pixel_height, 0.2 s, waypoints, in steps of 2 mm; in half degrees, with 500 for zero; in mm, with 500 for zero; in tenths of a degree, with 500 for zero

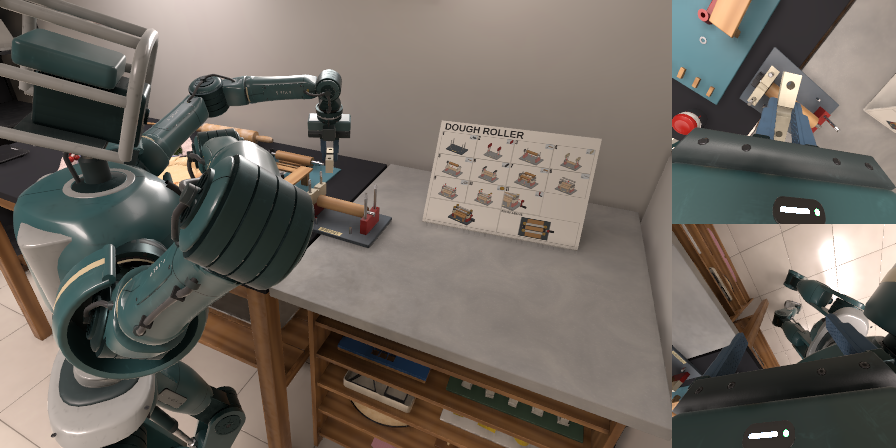R -162 440 564, 0 100 -1, -55 -1 -83, 110. L -17 471 1126, 0 98 21, 100 1 -4, 20. Base. Camera 1573, 0 52 85, 100 0 0

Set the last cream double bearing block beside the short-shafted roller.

R236271567 L343160551500517499480 B500500500
